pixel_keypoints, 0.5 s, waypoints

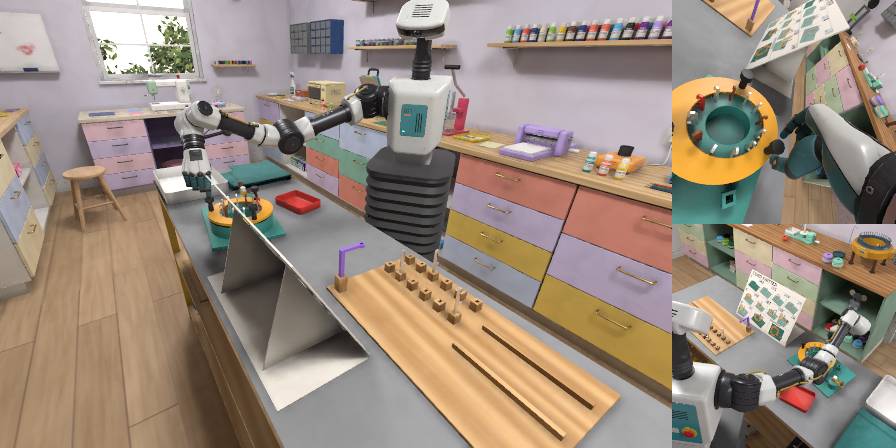R -388 -87 982, -1 89 46, 37 43 -83, 18, tips 18 24 124, 17 69 125, 7 45 63, -10 43 57, -22 42 52. Base. Camera 504, 1 -89 -46

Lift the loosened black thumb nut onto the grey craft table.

R365401504376453509369463499t499498500i498502500m500499511r500498508l501496507 B500500500
